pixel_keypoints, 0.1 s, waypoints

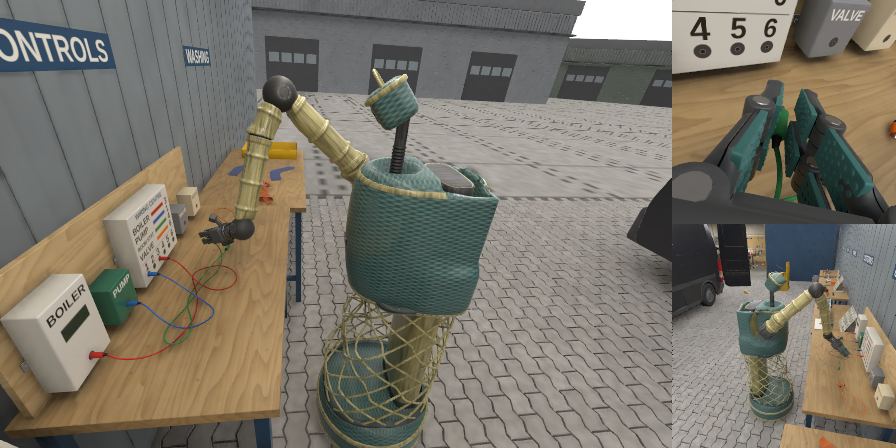R -520 51 1212, -80 15 58, 49 -38 78, 14. Base. Camera 753, 6 -88 -47

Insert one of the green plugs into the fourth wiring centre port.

R388512519362525492364521485 B500500500
